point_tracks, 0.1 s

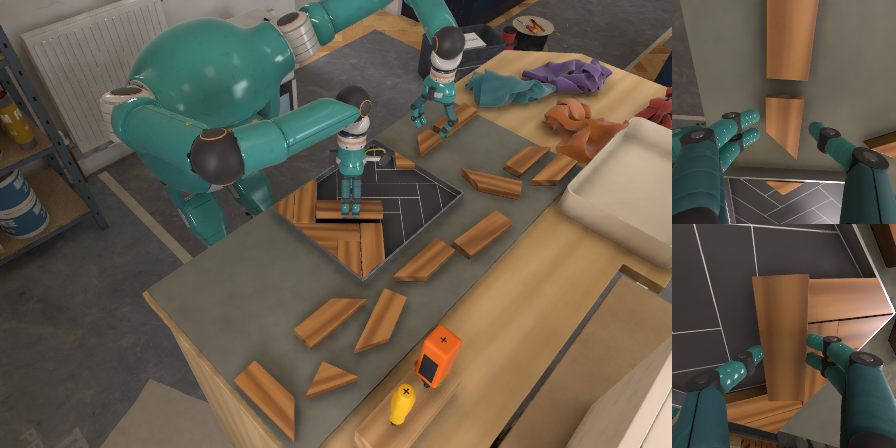R 30 -45 1072, -2 83 56, 2 56 -83, 44, tips 0 -31 145, 12 31 147, -12 31 146. L 254 -259 1255, -1 66 75, 72 53 -45, 54, tips 0 36 145, 12 -35 147, -12 -35 147. Base. Camera 841, 1 -66 -76
0: (350.2, 155.2, 1.004)
1: (347.8, 195.9, 1.098)
2: (349.1, 210.9, 1.045)
3: (0.000, -0.031, 0.145)
4: (0.012, 0.031, 0.147)
5: (-0.012, 0.031, 0.146)
10: (438.9, 85.7, 1.165)
11: (442.3, 131.5, 1.238)
12: (419.8, 119.4, 1.271)
13: (0.000, 0.036, 0.145)
14: (0.012, -0.035, 0.147)
15: (-0.012, -0.035, 0.147)
base: (0.000, 0.000, 0.000)

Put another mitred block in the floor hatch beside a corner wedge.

0: (350.2, 157.6, 1.009)
1: (348.0, 199.6, 1.097)
2: (348.9, 211.2, 1.056)
3: (0.000, -0.018, 0.142)
4: (0.012, 0.020, 0.145)
5: (-0.012, 0.020, 0.144)
10: (437.9, 89.7, 1.173)
11: (441.4, 134.9, 1.247)
12: (418.9, 122.9, 1.280)
